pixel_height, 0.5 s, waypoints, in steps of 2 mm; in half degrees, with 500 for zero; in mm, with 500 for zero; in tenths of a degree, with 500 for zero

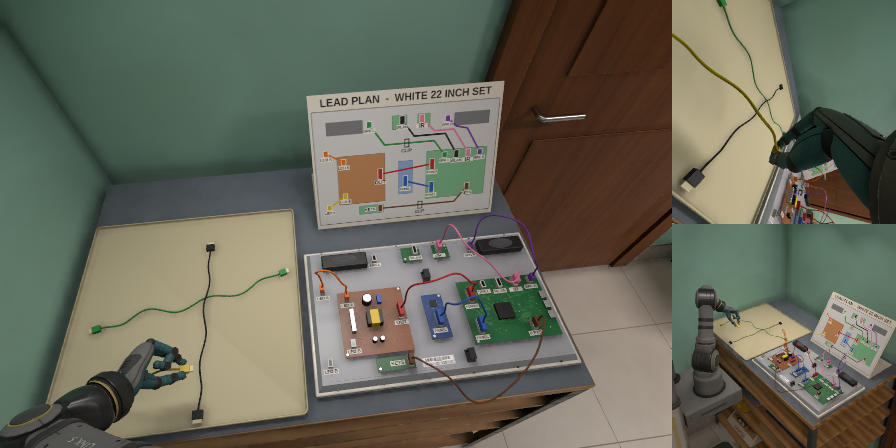R -252 651 186, 52 85 11, -13 -6 99, 2, tips 12 30 105, 14 50 106, 5 38 52. Base. Camera 1601, 0 81 59, 100 0 0

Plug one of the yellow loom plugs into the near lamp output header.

R175341528497501541498t502516494i502485494m500500500 B500500500
